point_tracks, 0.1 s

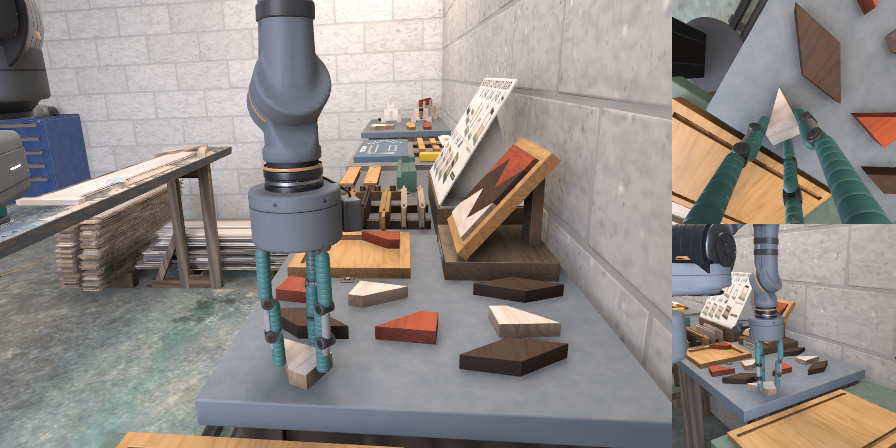R -36 149 598, 4 96 28, 30 -28 91, 47. Base. Camera 338, -4 -96 -28
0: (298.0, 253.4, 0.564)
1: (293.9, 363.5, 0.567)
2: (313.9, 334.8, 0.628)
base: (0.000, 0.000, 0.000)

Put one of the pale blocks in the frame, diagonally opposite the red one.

0: (297.9, 252.2, 0.564)
1: (294.7, 361.2, 0.569)
2: (313.2, 334.6, 0.626)
